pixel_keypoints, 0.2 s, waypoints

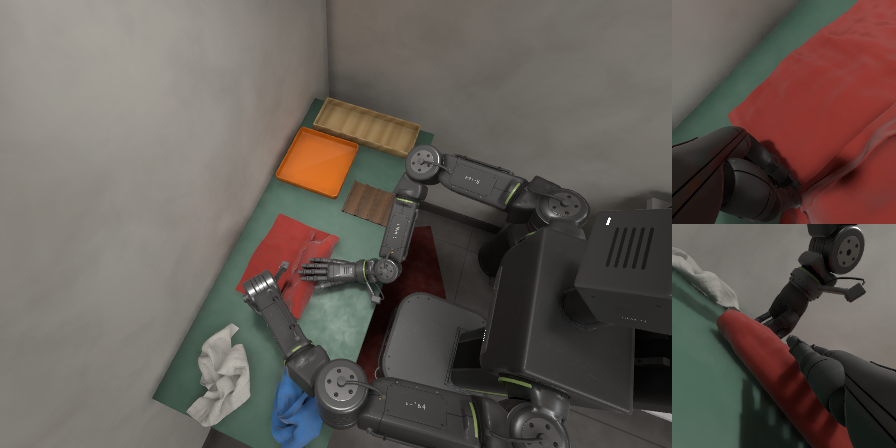R -34 169 991, -52 32 79, -85 -22 -47, 25, tips 46 88 62, 22 121 81, 4 129 86, -15 122 82, -34 103 72. L -170 214 957, 43 50 75, 83 12 -55, 0, tips 14 -35 104, 19 -44 106, 3 -38 103, -11 -38 103, -23 -40 92. Base. Camera 1783, -1 -39 -92

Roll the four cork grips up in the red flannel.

R510572504495586506480581501t500500500i500500500m500500500r500500500l500500500 L414587500444612498437608502t505464477i496524487m501507496r500500500l500500500 B500500500
